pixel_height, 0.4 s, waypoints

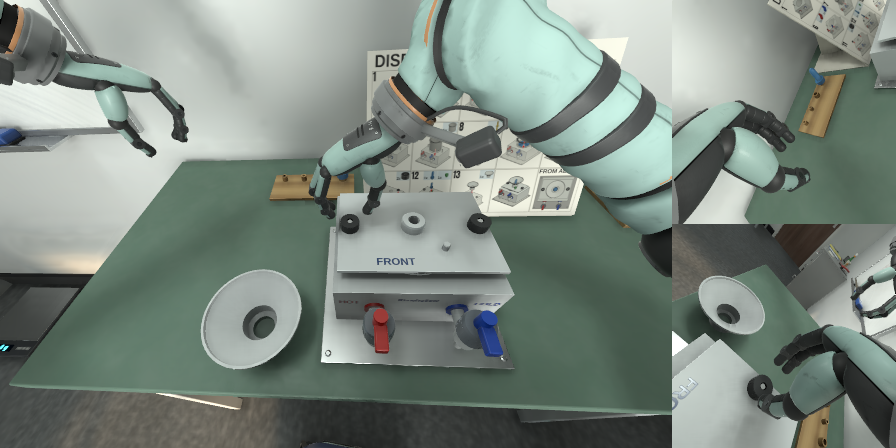R 5 224 223, 0 100 0, -100 0 5, 35, tips 13 16 104, 20 63 105, 6 63 105. L -251 164 310, 0 100 0, -55 0 -83, 31, tips 13 -18 105, 20 -61 105, 5 -61 105. Base. Camera 385, -4 75 66, 100 5 0

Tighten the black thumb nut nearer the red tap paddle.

R348221135500500500501t500500500i500500500 L162139221500500500501t500500500 B500500500
